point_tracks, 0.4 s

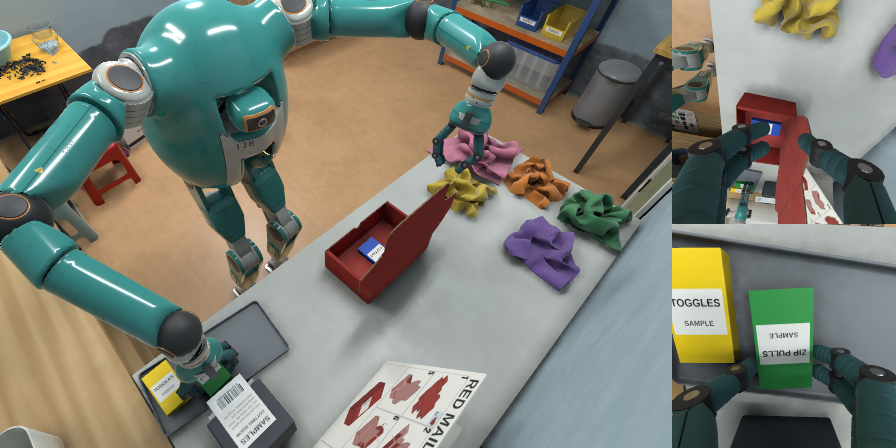R -258 319 799, -3 61 79, 66 -58 48, 54, tips 0 -35 145, 12 36 147, -12 36 147. L 271 -144 905, -22 79 57, 81 47 -34, 29, tips 0 23 145, 12 -22 147, -12 -22 147. Base. Camera 1633, 2 -61 -79
0: (196.5, 356.6, 0.704)
1: (196.8, 390.0, 0.781)
2: (225.4, 362.8, 0.816)
3: (0.000, -0.035, 0.145)
4: (0.012, 0.036, 0.147)
5: (-0.012, 0.036, 0.147)
10: (471.4, 113.8, 0.837)
11: (459.3, 166.5, 0.897)
12: (440.5, 157.9, 0.914)
13: (0.000, 0.023, 0.145)
14: (0.012, -0.022, 0.147)
15: (-0.012, -0.022, 0.147)
base: (0.000, 0.000, 0.000)

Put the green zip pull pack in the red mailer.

0: (196.8, 356.5, 0.704)
1: (200.6, 386.5, 0.785)
2: (222.1, 366.1, 0.812)
3: (0.000, -0.011, 0.138)
4: (0.012, 0.019, 0.143)
5: (-0.012, 0.018, 0.143)
10: (471.4, 113.9, 0.837)
11: (459.3, 166.6, 0.898)
12: (440.5, 158.0, 0.914)
14: (0.012, -0.023, 0.146)
